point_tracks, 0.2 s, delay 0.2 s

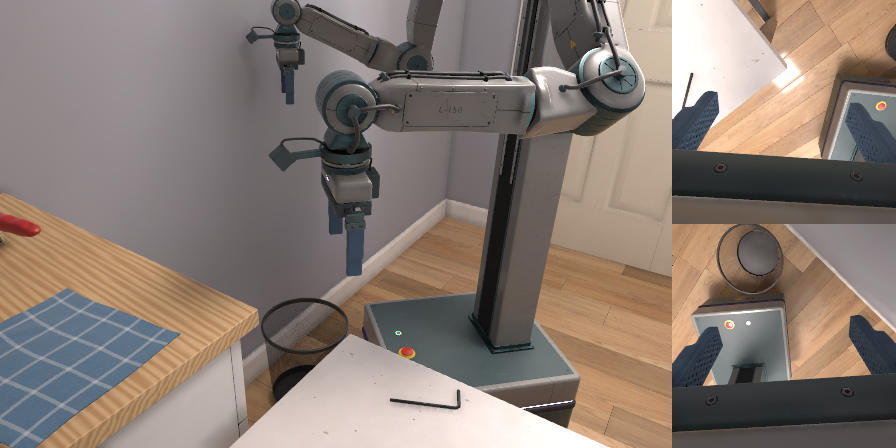R -128 -344 1467, -2 89 46, -18 -46 87, 110. L 12 31 801, 0 89 46, -20 -45 87, 110. Camera 1312, 1 -89 -46
0: (285.5, 45.7, 1.412)
1: (289.1, 99.1, 1.410)
2: (284.2, 86.8, 1.524)
10: (344.3, 166.5, 0.745)
11: (334.3, 223.8, 0.857)
12: (353.9, 267.8, 0.744)

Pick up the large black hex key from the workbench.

0: (298.0, 31.2, 1.402)
1: (290.0, 83.6, 1.393)
2: (284.9, 72.7, 1.507)
10: (358.0, 181.7, 0.723)
11: (330.4, 247.0, 0.812)
12: (385.8, 274.4, 0.747)
